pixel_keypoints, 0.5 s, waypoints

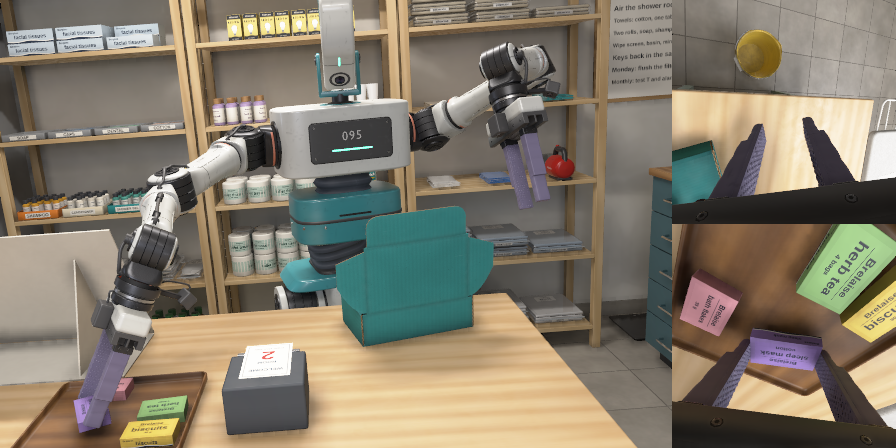R -373 276 936, -37 93 0, 45 18 -87, 78. L 348 -45 1082, 18 97 -17, 21 -21 -96, 46. Base. Camera 497, -7 -97 -23

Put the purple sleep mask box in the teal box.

R283614491252707488258743495 L679365500 B500500500
